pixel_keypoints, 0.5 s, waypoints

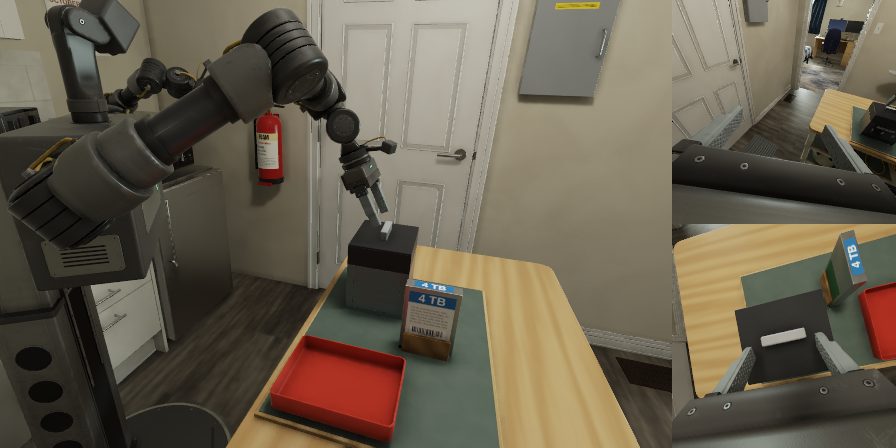R 98 -23 818, 41 89 21, -31 35 -89, 84. L -307 -399 1205, 94 24 25, 9 52 -85, 110. Camera 1354, 3 -93 -38

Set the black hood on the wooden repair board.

R528433510551496496545514526 L371302500
